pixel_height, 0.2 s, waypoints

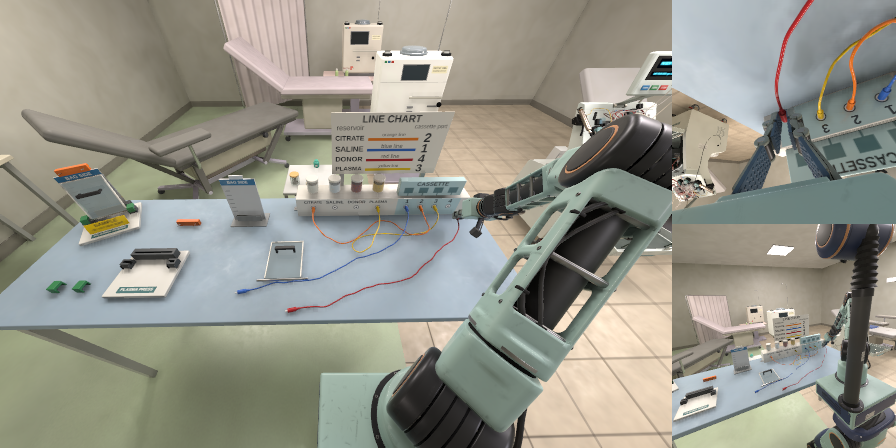R 477 596 630, 8 77 63, -99 -1 13, 11. Base. Camera 675, 0 71 70, 100 0 0

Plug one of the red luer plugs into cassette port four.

R455211074500486499489 B500500500
